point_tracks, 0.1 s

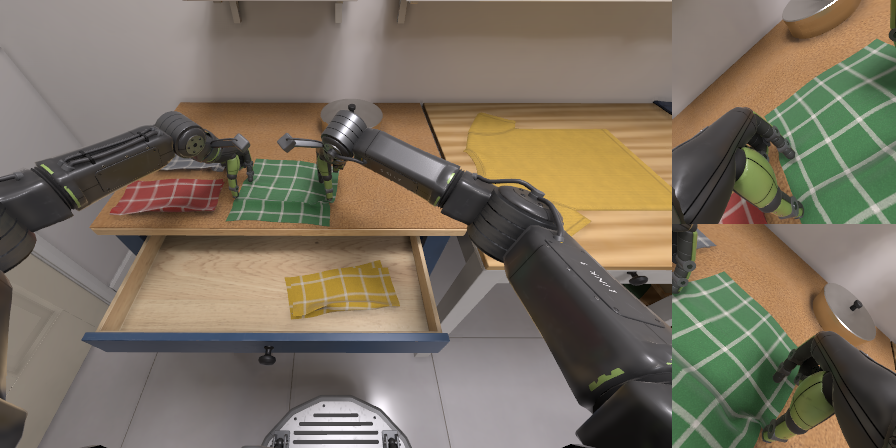R -30 -108 698, -8 64 76, -14 -76 63, 40, tips 8 -6 124, 21 56 125, 7 43 74, -10 40 66, -21 39 59. L -229 -114 715, 9 64 76, -18 76 -62, 40, tips 6 5 123, 21 -55 125, 6 -46 61, -10 -44 54, -22 -42 49. Base. Head 0 50. Camera 1307, 0 -64 -77
0: (325.7, 137.8, 0.606)
1: (324.6, 188.1, 0.679)
2: (321.9, 172.0, 0.717)
3: (0.008, -0.006, 0.124)
4: (0.021, 0.056, 0.125)
5: (0.007, 0.043, 0.074)
6: (-0.010, 0.040, 0.066)
7: (-0.021, 0.039, 0.059)
10: (227.6, 137.5, 0.623)
11: (240.9, 186.5, 0.696)
12: (249.8, 170.9, 0.733)
13: (0.006, 0.005, 0.123)
14: (0.021, -0.055, 0.125)
15: (0.006, -0.046, 0.061)
16: (-0.010, -0.044, 0.054)
17: (-0.022, -0.042, 0.049)
base: (0.000, 0.000, 0.000)
head: (-0.002, 0.874)

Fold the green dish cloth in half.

0: (326.7, 136.6, 0.604)
1: (324.9, 186.9, 0.678)
2: (323.3, 170.7, 0.715)
10: (227.5, 134.9, 0.620)
11: (241.0, 184.4, 0.693)
12: (249.8, 168.9, 0.730)
16: (-0.010, -0.044, 0.055)
head: (-0.004, 0.874)
